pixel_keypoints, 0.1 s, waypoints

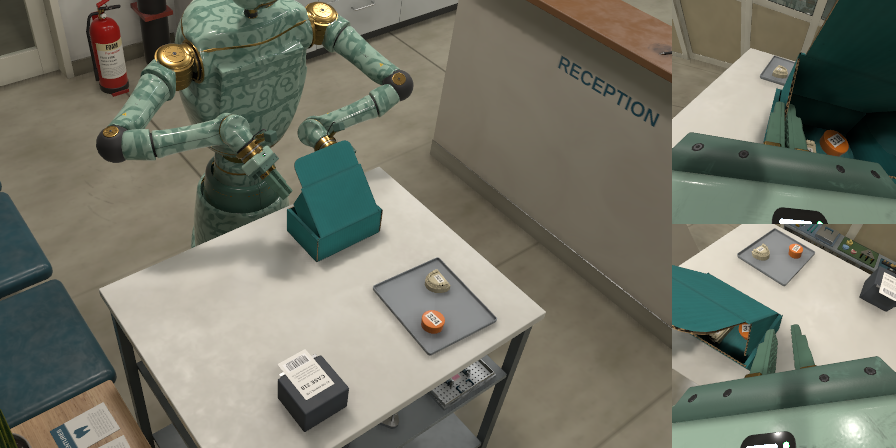R -130 -82 1903, 64 75 15, -25 39 -89, 20. L 53 -122 2076, 58 71 -40, -79 37 -49, 2. Base. Camera 1466, 5 -72 -69

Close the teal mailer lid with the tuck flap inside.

R427389479458440486455448486 L493391500516435501520433499 B500500500
